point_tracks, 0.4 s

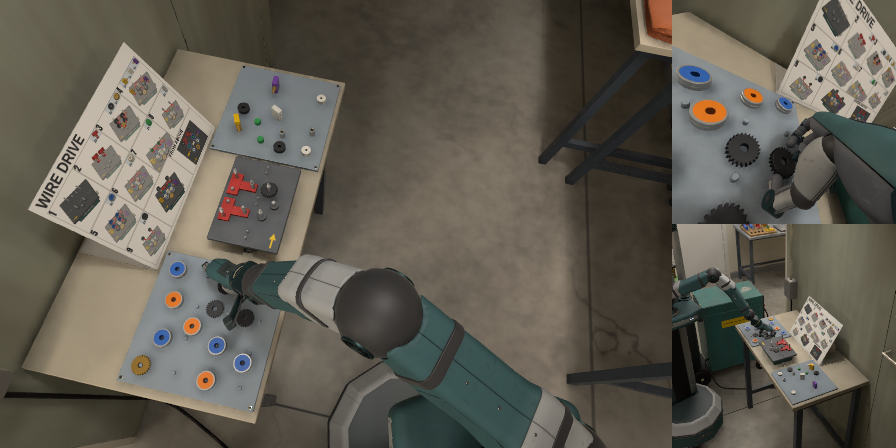R -257 147 977, -11 46 88, -76 -61 22, 30, tips 16 16 107, 16 78 108, 6 44 75. Base. Camera 1827, 5 -39 -92
0: (218.6, 267.0, 0.871)
1: (232.8, 292.7, 0.971)
2: (217.8, 279.0, 0.982)
3: (0.016, 0.016, 0.107)
4: (0.016, 0.078, 0.108)
5: (0.006, 0.044, 0.075)
base: (0.000, 0.000, 0.000)

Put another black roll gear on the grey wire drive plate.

0: (218.5, 267.1, 0.871)
1: (231.7, 291.7, 0.972)
2: (218.8, 280.0, 0.982)
3: (0.016, 0.021, 0.107)
4: (0.017, 0.072, 0.108)
